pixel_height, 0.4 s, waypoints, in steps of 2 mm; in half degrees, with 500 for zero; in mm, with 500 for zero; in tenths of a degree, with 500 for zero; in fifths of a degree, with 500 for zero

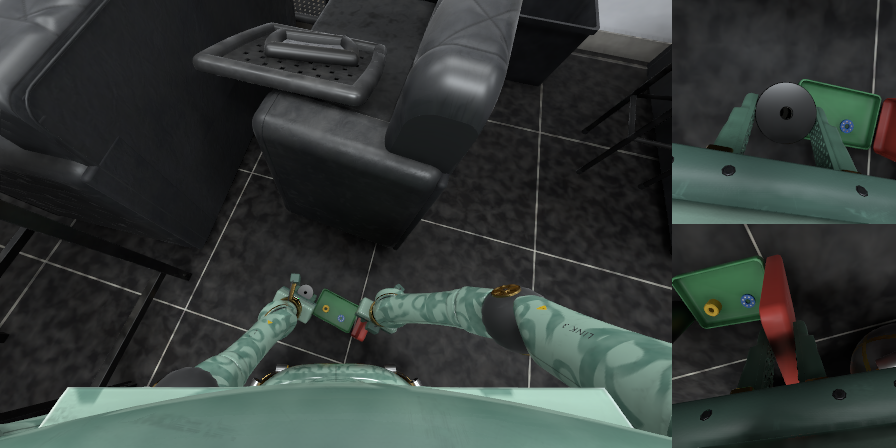R 98 874 23, -16 98 -11, 88 9 -46, 19. L -97 875 103, 21 89 40, 89 0 -46, 49. Base. Head 0 69. Camera 1023, 0 93 36, 100 0 0

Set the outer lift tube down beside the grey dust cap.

R362329074498491495481 L302292074500500497490 B500500500
